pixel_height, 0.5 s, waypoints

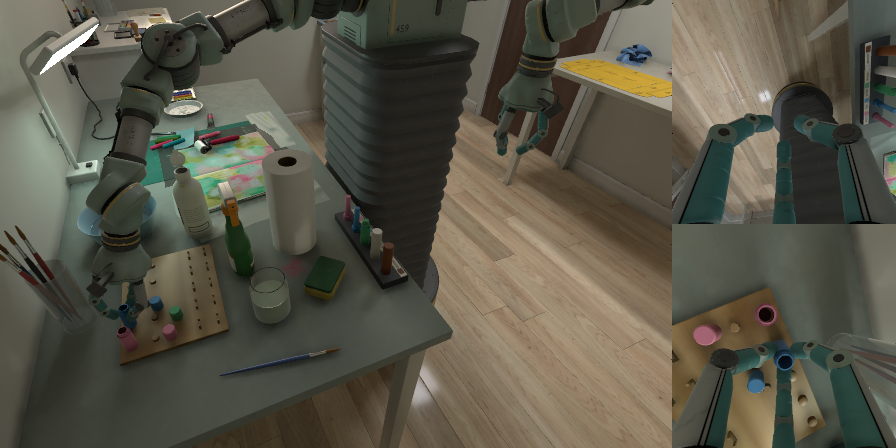R -407 594 447, -20 95 -25, -87 -5 49, 18, tips 0 -17 146, 14 9 146, -15 8 146. L 363 377 705, 0 100 1, -80 0 -60, 28, tips 0 22 147, 19 -11 147, -19 -11 146. Base. Camera 648, 0 64 77, 100 0 0

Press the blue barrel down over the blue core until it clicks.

R199275147502566483485t500511495i487492493m514492493 L509144270500500500501i501500499m500500500 B500500500
